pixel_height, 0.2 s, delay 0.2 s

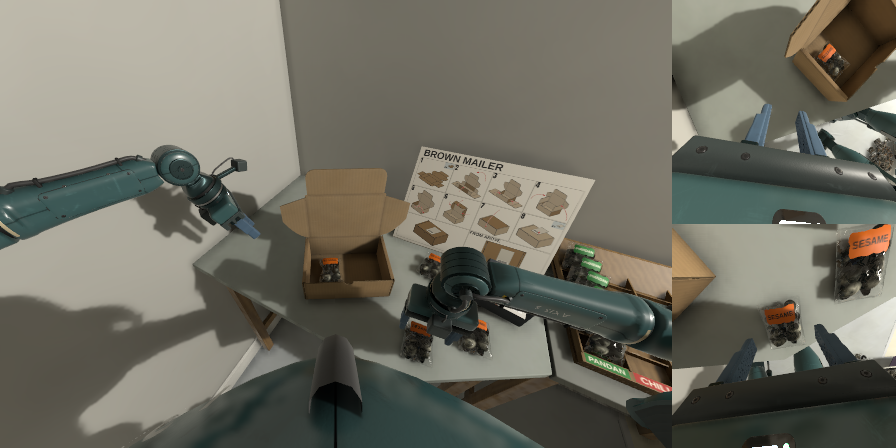R 190 489 194, 0 100 0, 94 0 -35, 82. L -210 384 397, 35 92 19, 56 -4 -83, 35. Base. Head 0 43. Camera 561, 0 68 73, 100 0 0

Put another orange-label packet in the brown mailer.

R419340025500501500500 L250227177 B500500500
